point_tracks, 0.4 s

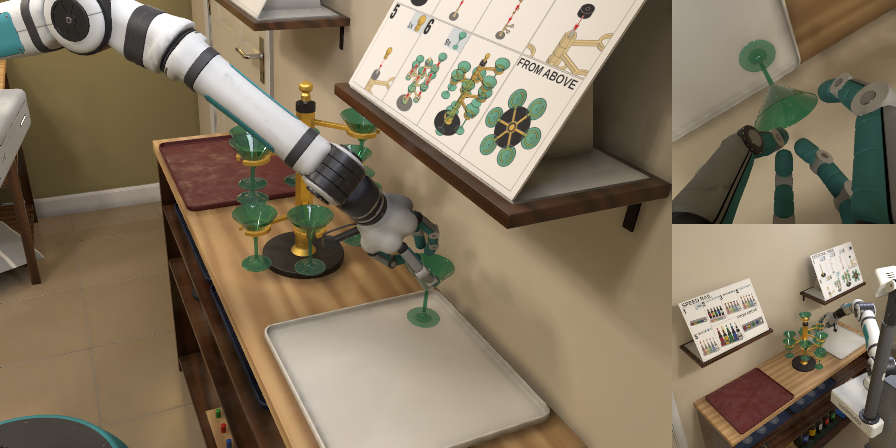R 136 49 1094, 55 47 69, 64 -77 1, 13, tips 0 -6 146, 58 -19 147, 11 15 147, -11 15 147, -58 -19 147. Base. Camera 1587, 4 -87 -49
0: (380.1, 218.0, 1.011)
1: (409.8, 259.8, 1.093)
2: (422.4, 244.6, 1.094)
3: (0.000, -0.006, 0.146)
4: (0.058, -0.019, 0.147)
5: (0.011, 0.015, 0.147)
6: (-0.011, 0.015, 0.147)
7: (-0.058, -0.019, 0.147)
base: (0.000, 0.000, 0.000)

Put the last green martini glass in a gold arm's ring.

0: (387.6, 217.6, 1.022)
1: (417.2, 258.4, 1.104)
2: (429.3, 243.4, 1.105)
5: (0.011, 0.016, 0.147)
6: (-0.011, 0.016, 0.147)
7: (-0.058, -0.018, 0.147)
